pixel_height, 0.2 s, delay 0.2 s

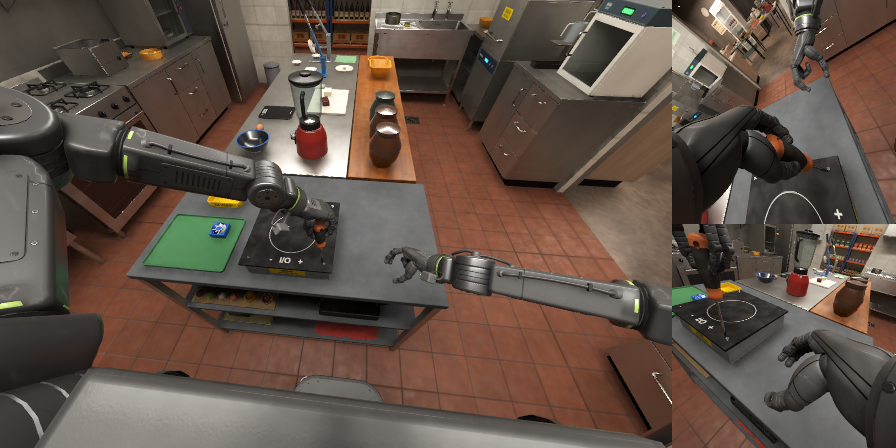R 151 548 275, -52 85 -8, -15 -1 99, 44, tips 12 11 104, 20 67 105, 5 68 105, -8 34 55, -18 33 50. L -40 462 336, -2 100 -1, -95 -2 -31, 24, tips 12 -19 104, 20 -55 105, 5 -58 105, -9 -36 47, -18 -35 43. Base. Head 6 51. Camera 720, 0 78 62, 100 0 0

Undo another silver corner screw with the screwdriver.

R391269173500500500501t500500500i500500500m500500500r500500500l500500500 L319231260500586497485t500481495i499507498m500512495r500501500l500500500 B500500500
